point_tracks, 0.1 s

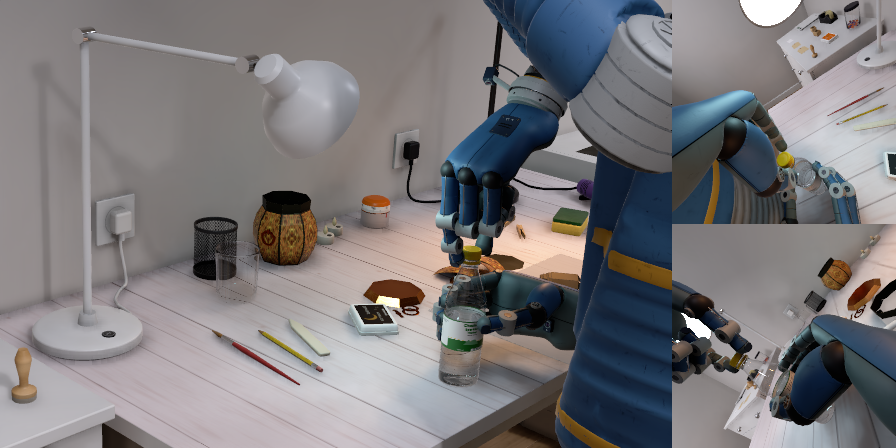R 204 139 1719, -74 16 -66, -67 -28 69, 54, tips 26 34 197, 37 114 199, 8 114 200, -22 113 194. L 203 32 1676, -6 94 32, 67 -21 72, 23, tips 27 -41 198, 28 -109 200, 11 -71 110, -19 -66 98. Camera 1528, 6 -95 -32
0: (517.4, 297.4, 1.798)
1: (486.5, 321.7, 1.694)
2: (450.3, 305.6, 1.744)
3: (0.026, 0.034, 0.197)
4: (0.037, 0.114, 0.199)
5: (0.008, 0.114, 0.200)
6: (-0.022, 0.113, 0.194)
10: (478.5, 167.4, 1.637)
11: (478.9, 241.3, 1.691)
12: (462.2, 247.7, 1.660)
13: (0.027, -0.041, 0.198)
14: (0.028, -0.109, 0.200)
15: (0.011, -0.071, 0.110)
16: (-0.019, -0.066, 0.098)

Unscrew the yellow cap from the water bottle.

0: (517.4, 299.4, 1.799)
1: (482.6, 322.9, 1.701)
2: (453.9, 310.2, 1.741)
3: (0.021, 0.064, 0.190)
4: (0.037, 0.098, 0.196)
5: (0.008, 0.105, 0.197)
6: (-0.021, 0.107, 0.192)
10: (478.3, 167.7, 1.637)
11: (478.9, 241.8, 1.690)
12: (462.0, 247.9, 1.660)
13: (0.028, -0.040, 0.198)
15: (0.010, -0.070, 0.118)
16: (-0.018, -0.065, 0.105)
